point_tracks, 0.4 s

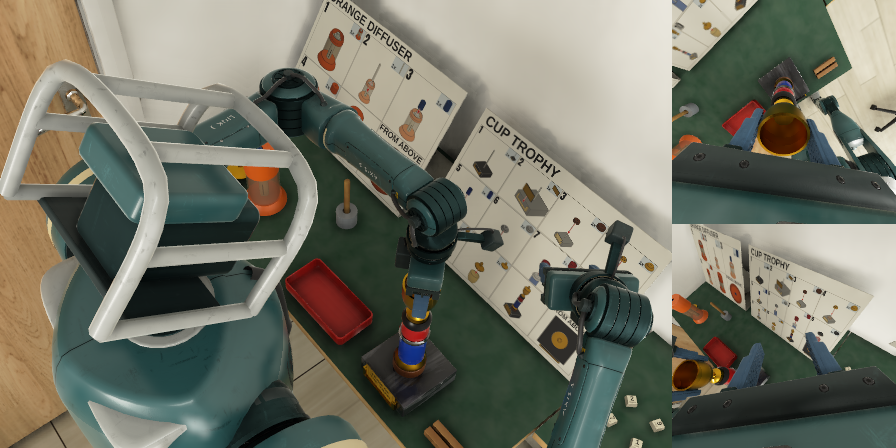R 330 69 1083, 4 -17 98, 100 4 -3, 59. L 130 103 1155, 0 60 80, -19 79 -59, 56. Base. Camera 2021, 0 -60 -80
0: (593.4, 293.9, 0.965)
1: (540.4, 270.2, 1.084)
2: (596.3, 272.7, 1.082)
10: (429.0, 245.6, 1.059)
11: (418.0, 313.0, 1.133)
12: (424.4, 270.6, 1.178)
base: (0.000, 0.000, 0.000)

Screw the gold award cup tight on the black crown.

0: (593.7, 293.6, 0.966)
1: (540.6, 270.0, 1.085)
2: (596.5, 272.5, 1.082)
10: (427.8, 246.9, 1.062)
11: (401.2, 301.9, 1.147)
12: (439.0, 284.5, 1.166)
